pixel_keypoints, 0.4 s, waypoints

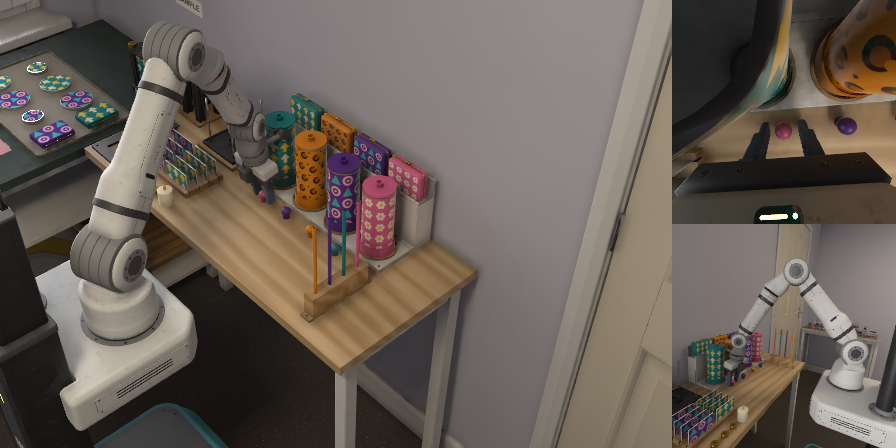R -176 -73 2117, 11 67 73, 68 49 -55, 40. Base. Camera 1359, 0 -75 -66

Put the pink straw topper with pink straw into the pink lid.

R419402501421448500434463502
